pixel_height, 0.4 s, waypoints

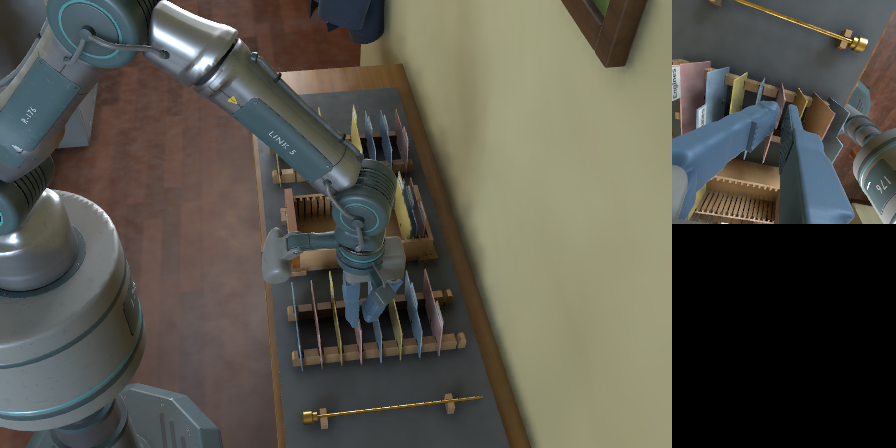R 37 915 672, -1 100 -1, -99 -1 -13, 8. Base. Camera 1041, 0 73 69, 100 -1 0

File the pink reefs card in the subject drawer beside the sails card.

R358325094500500500501 B500500500
